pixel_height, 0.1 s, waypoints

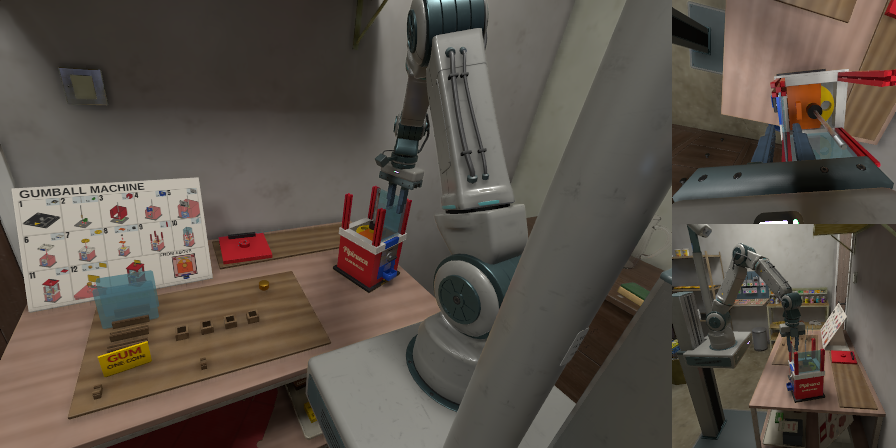R 200 357 845, 0 100 0, -69 0 72, 24. Base. Camera 615, 4 45 89, 100 -9 0

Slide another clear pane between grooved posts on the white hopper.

R394206259 B500500500
